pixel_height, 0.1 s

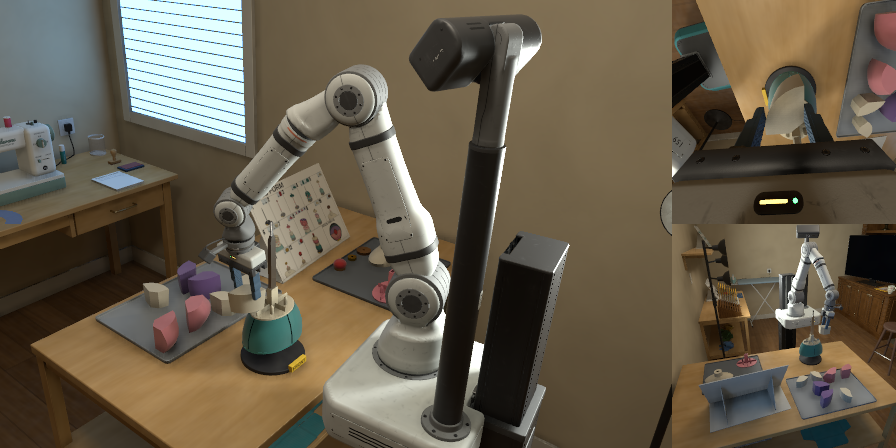R -181 721 1178, 9 99 13, -78 -1 62, 48. Base. Camera 977, 2 42 91, 100 -4 0

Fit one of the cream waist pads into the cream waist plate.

R264285253500493498494 B500500500
